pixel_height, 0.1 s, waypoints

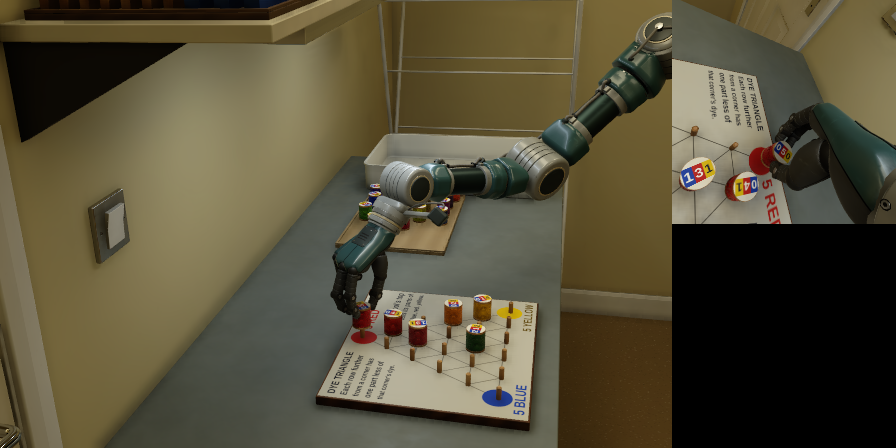R 23 631 1218, -4 100 -3, -80 -5 -60, 25, tips 15 27 124, 24 66 125, 5 67 125, -10 43 55, -22 42 51. Base. Camera 708, -1 37 93, 100 4 0

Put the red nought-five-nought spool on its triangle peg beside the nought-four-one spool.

R362312062501500500486t501511497i499495499m501496499r500500500l500500500 B500500500
